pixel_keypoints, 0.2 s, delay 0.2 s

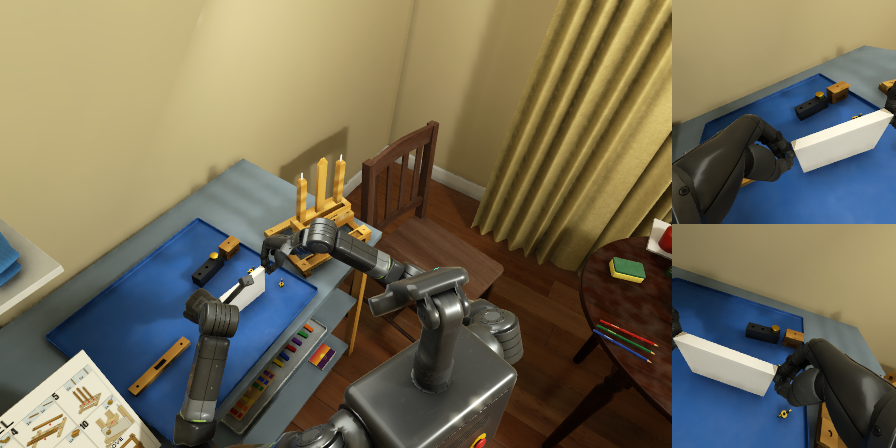R -187 123 1314, -35 78 52, -71 -58 39, 0, tips 15 41 124, 23 50 125, 6 49 125, -10 41 60, -21 40 54. L -304 219 1208, 8 43 90, 80 51 -31, 0, tips 15 -41 124, 24 -49 125, 6 -50 125, -10 -41 60, -22 -41 55. Base. Camera 1137, 7 -69 -72

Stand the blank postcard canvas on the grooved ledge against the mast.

R464499460440553445435545442t500504499i500499500m500499500r500500500l501499501 L363617425387618441381609439t500497499i499502500m500502499r500500500l500500500
